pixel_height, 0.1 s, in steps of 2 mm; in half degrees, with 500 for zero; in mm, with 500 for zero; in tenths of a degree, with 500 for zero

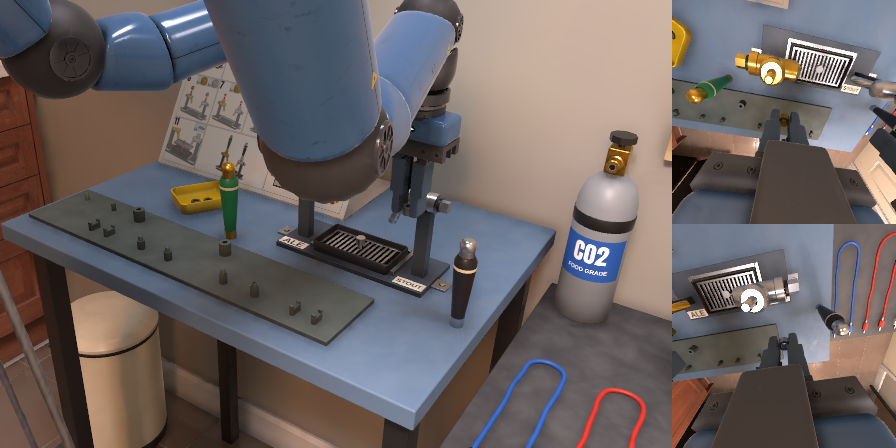R 109 371 781, 0 100 0, 85 0 -53, 14. L -26 363 875, 0 100 0, 85 0 -53, 14. Base. Camera 1360, 2 46 89, 100 -4 0

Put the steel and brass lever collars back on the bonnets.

R415167513500500500486 L310134516500500500486 B500500500
